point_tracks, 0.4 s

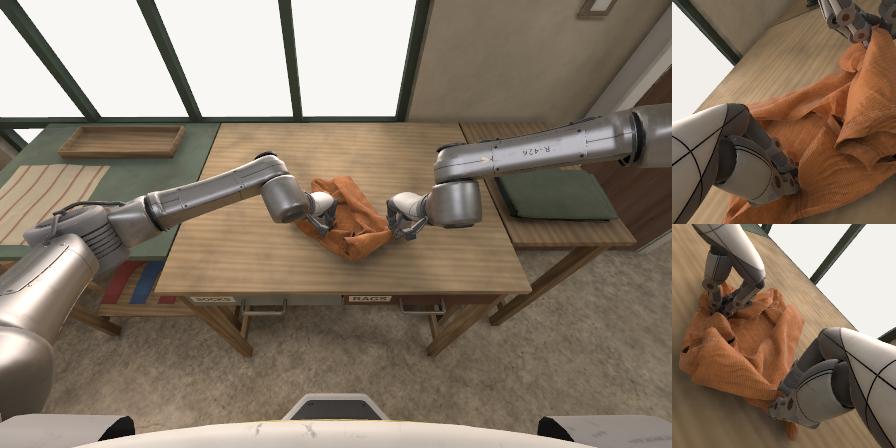R 149 18 718, -1 60 80, -42 -72 54, 0, tips 17 42 136, 19 58 136, 8 56 137, -11 51 132. L -28 11 782, 0 60 80, -53 68 -51, 0, tips 17 -42 135, 26 -54 136, 6 -53 136, -12 -51 131. Base. Head 0 53. Camera 1453, 0 -60 -80
0: (403.9, 198.0, 0.622)
1: (396.6, 233.2, 0.713)
2: (392.4, 227.3, 0.724)
3: (0.017, 0.042, 0.136)
4: (0.019, 0.058, 0.136)
5: (0.008, 0.056, 0.137)
6: (-0.011, 0.051, 0.132)
10: (323.0, 197.5, 0.686)
11: (322.6, 229.7, 0.777)
12: (326.7, 224.7, 0.787)
13: (0.017, -0.042, 0.135)
14: (0.026, -0.054, 0.136)
15: (0.006, -0.053, 0.136)
16: (-0.012, -0.051, 0.131)
base: (0.000, 0.000, 0.000)
head: (0.001, 0.920)

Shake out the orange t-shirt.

0: (405.1, 189.3, 0.603)
1: (396.6, 225.2, 0.696)
2: (392.6, 219.0, 0.706)
3: (0.022, 0.077, 0.119)
4: (0.021, 0.039, 0.128)
5: (0.006, 0.043, 0.130)
10: (314.3, 188.4, 0.651)
11: (315.8, 222.2, 0.744)
12: (319.6, 216.7, 0.754)
13: (0.021, -0.076, 0.119)
14: (0.021, -0.035, 0.127)
15: (0.005, -0.043, 0.131)
